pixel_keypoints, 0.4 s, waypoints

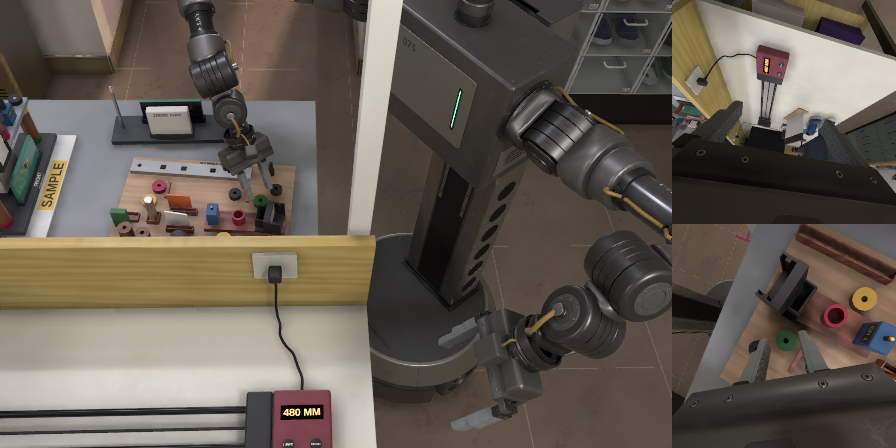R -179 -81 1488, 23 80 55, -78 50 -39, 41. L 165 217 891, -60 49 63, 5 81 -58, 110. Base. Camera 1226, 4 -58 -81

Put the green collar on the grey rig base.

R407392516434448515412467515 L685684500 B500500500
